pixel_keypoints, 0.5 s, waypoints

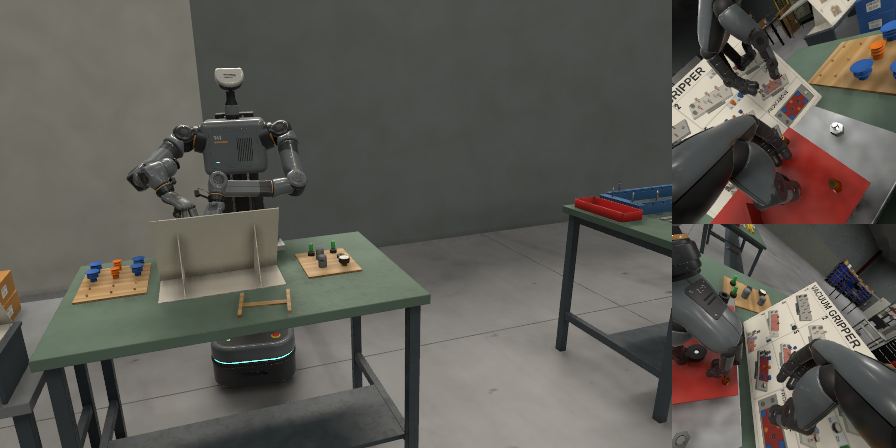R -536 12 1787, 4 96 28, 92 7 -39, 31, tips 17 23 123, 26 71 125, 6 71 124, -13 40 67. L -480 52 1917, 4 96 29, 4 -29 96, 31, tips 18 -22 124, 26 -69 125, 6 -69 125, -13 -40 66. Base. Camera 692, -4 -96 -29

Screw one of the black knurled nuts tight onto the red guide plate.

R348455500348502499357504501t500501500i500500500m500500500r500500500 L380474500384515497382520503t497497499i500499500m500500500r500500500 B500500500
